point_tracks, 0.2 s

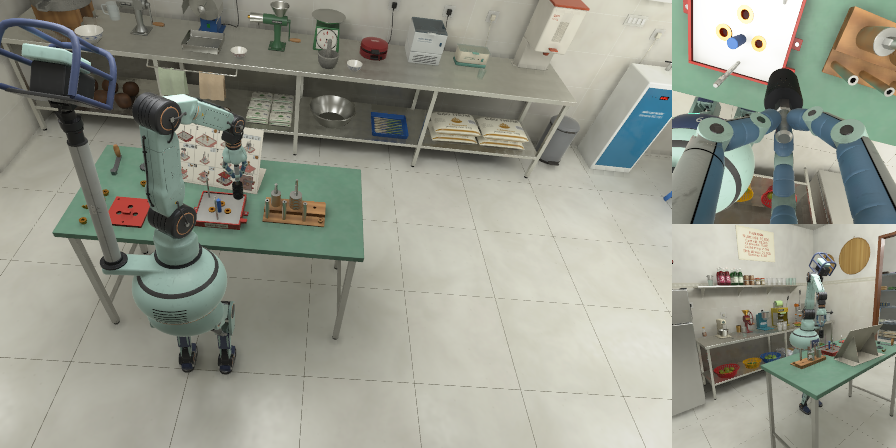R -401 -194 1734, -9 68 72, 97 23 -10, 7, tips 0 -12 146, 10 6 146, -11 6 147. Base. Camera 1437, 11 -68 -73
0: (233.4, 151.1, 1.647)
1: (232.5, 174.2, 1.735)
2: (238.9, 175.7, 1.732)
3: (0.000, -0.012, 0.146)
4: (0.010, 0.006, 0.146)
5: (-0.011, 0.006, 0.147)
base: (0.000, 0.000, 0.000)

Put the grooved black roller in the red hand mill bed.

0: (219.1, 148.9, 1.651)
1: (217.6, 171.6, 1.740)
2: (226.1, 174.0, 1.736)
3: (0.000, 0.009, 0.133)
4: (-0.018, -0.009, 0.125)
5: (0.018, -0.009, 0.125)
